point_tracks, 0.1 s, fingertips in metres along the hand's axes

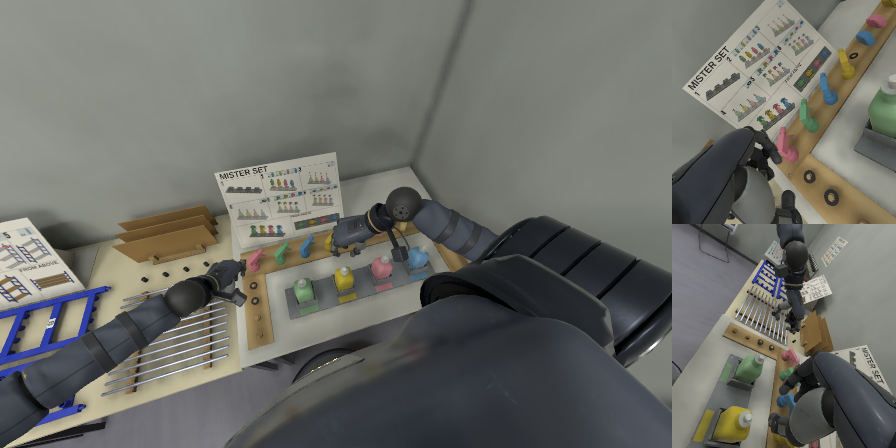R 26 79 637, -5 55 83, -100 0 -6, 13, tips 14 27 125, 15 67 126, 7 43 74, -10 40 66, -21 39 59. L -284 178 709, 0 56 83, -12 82 -55, 21, tips 17 -22 106, 17 -72 108, 6 -43 75, -10 -41 66, -22 -39 59. Base. Head -31 56. Camera 830, 0 -56 -83
0: (349.2, 228.9, 0.537)
1: (350.7, 252.6, 0.638)
2: (338.5, 252.7, 0.636)
3 thumb: (0.014, 0.027, 0.125)
4 index: (0.015, 0.067, 0.126)
5 middle: (0.007, 0.043, 0.074)
6 ring: (-0.010, 0.040, 0.066)
7 little: (-0.021, 0.039, 0.059)
10: (224.1, 266.2, 0.609)
11: (237.4, 289.2, 0.697)
12: (242.1, 276.0, 0.720)
13 thumb: (0.017, -0.022, 0.106)
14 index: (0.017, -0.072, 0.108)
15 middle: (0.006, -0.043, 0.075)
16 ring: (-0.010, -0.041, 0.066)
17 little: (-0.022, -0.039, 0.059)
base: (0.000, 0.000, 0.000)
head: (-0.547, 0.980)

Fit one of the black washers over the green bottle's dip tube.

0: (349.2, 229.0, 0.537)
1: (350.8, 252.7, 0.638)
2: (338.5, 252.7, 0.636)
3 thumb: (0.015, 0.027, 0.125)
5 middle: (0.006, 0.043, 0.074)
10: (233.3, 277.2, 0.645)
11: (244.3, 297.8, 0.733)
12: (249.4, 285.0, 0.756)
13 thumb: (0.017, -0.021, 0.106)
14 index: (0.017, -0.073, 0.108)
17 little: (-0.021, -0.039, 0.059)
